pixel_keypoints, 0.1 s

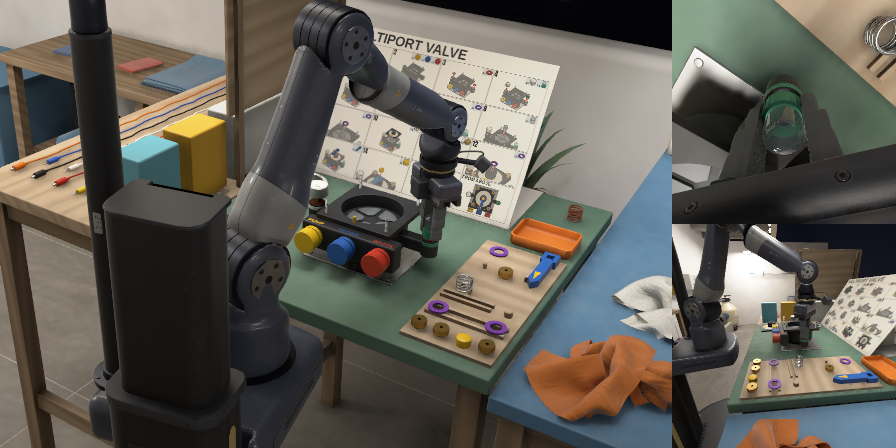R 181 10 1629, -4 88 48, 39 45 -80, 30. Base. Camera 870, 4 -88 -48

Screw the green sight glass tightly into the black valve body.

R599422500593503494594511507 B500500500
